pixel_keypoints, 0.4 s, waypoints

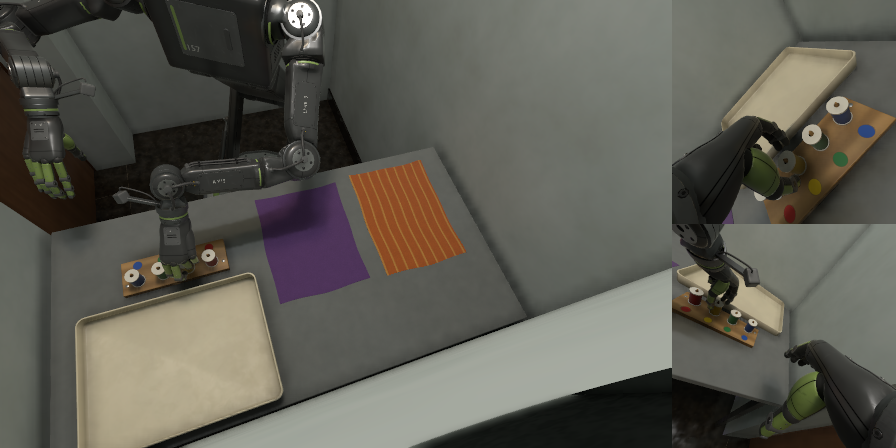R -619 -117 839, -7 57 82, 12 82 -56, 96, tips 15 -12 123, 21 106 124, 4 106 125, -13 107 122, -28 104 102. L -383 93 880, -8 45 89, -6 -89 44, 47, tips 15 -16 125, 24 -78 125, 6 -77 125, -10 -40 66, -22 -39 59. Base. Camera 1703, 9 -45 -89

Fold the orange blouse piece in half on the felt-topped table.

R210366500t500500500 L319510433341521445336564440t500500499i500500499m500500500r500500500l500500500
